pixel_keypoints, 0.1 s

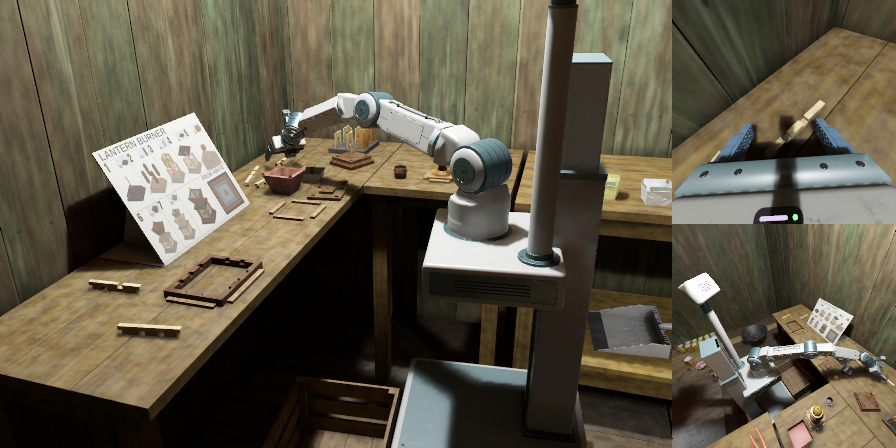R -194 -241 2165, -32 32 89, 90 -20 39, 90. Base. Camera 637, -4 -92 -38

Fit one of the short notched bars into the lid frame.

R453379502430405501459398502 B500500500
